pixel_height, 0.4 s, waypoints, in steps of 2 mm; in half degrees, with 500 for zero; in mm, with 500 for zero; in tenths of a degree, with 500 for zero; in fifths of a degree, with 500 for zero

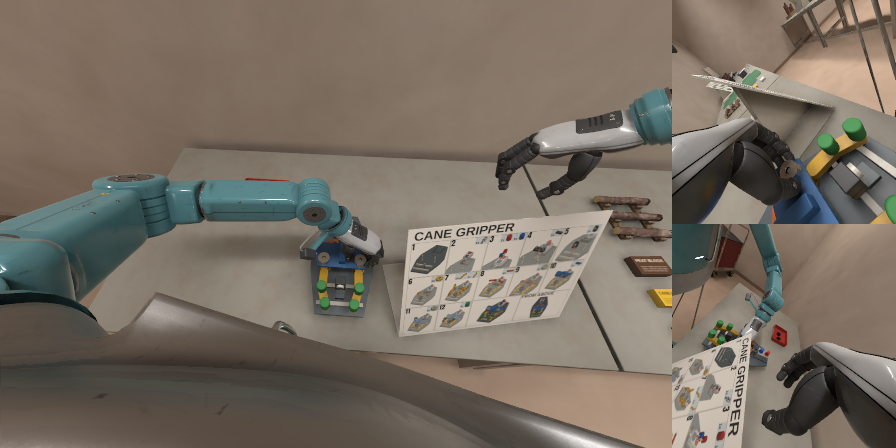R 317 313 276, 0 100 1, -89 0 45, 44, tips 15 17 124, 24 76 125, 7 76 125. L 59 557 253, -1 100 0, -99 -1 12, 22, tips 15 -28 124, 24 -65 125, 6 -65 125. Base. Head 16 57. Camera 1425, 0 84 54, 100 0 0

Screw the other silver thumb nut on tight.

R524185556499499500501t500500500i500500500m500501500 L359259434500584499485t503476492i498513496m500510496 B500500499
